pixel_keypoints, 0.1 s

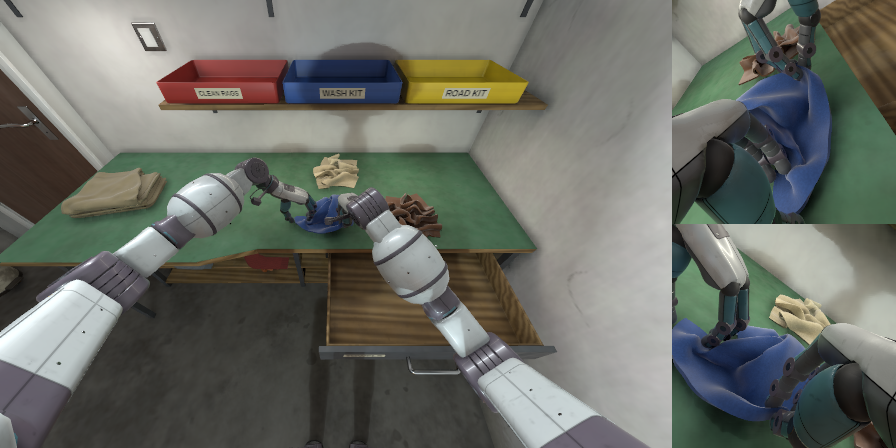R 36 -7 808, -3 56 83, -14 -82 55, 0, tips 24 51 151, 37 67 155, 6 67 152. L -141 -26 878, 4 66 75, -97 20 -13, 46, tips 21 -24 153, 30 -91 155, 6 -92 155. Base. Head 0 49. Camera 1465, 0 -66 -75

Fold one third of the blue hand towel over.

R511464500t502527487i492480490m500495497 L459455504457492504471488503t500492500i500505500m500508500 B500500500
